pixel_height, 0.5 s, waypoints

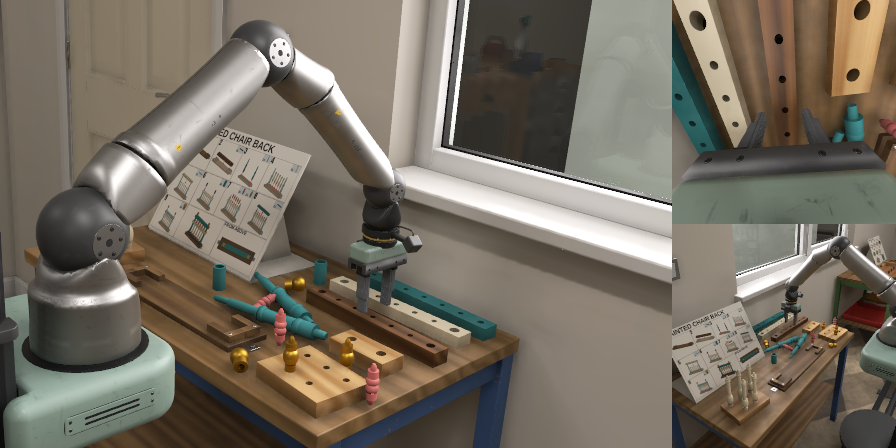R 114 599 1397, 0 100 0, -73 0 -68, 51. Base. Camera 657, 2 31 95, 100 -7 0

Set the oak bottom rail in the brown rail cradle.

R371322015500500500500 B500500500
